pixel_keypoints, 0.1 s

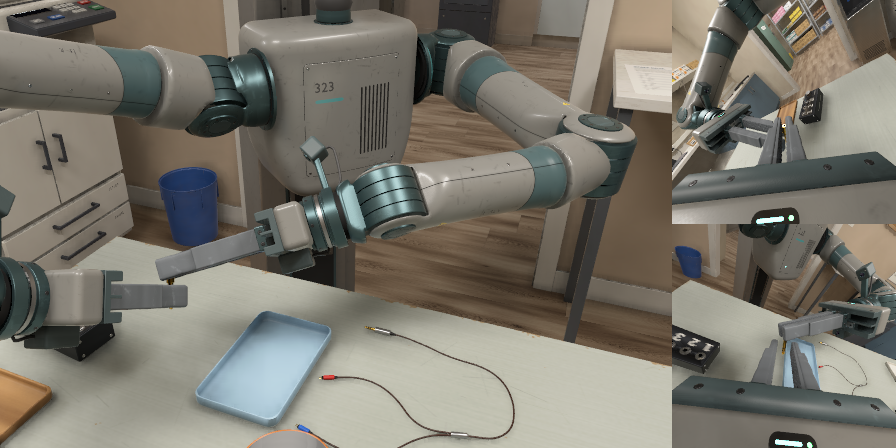R -192 81 665, 47 10 88, 88 -7 -47, 24. L -188 50 675, -96 29 3, 5 6 100, 8. Camera 510, 0 -87 -49

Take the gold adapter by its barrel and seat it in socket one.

R233608494311608495340607495 L432518501336563495330563506
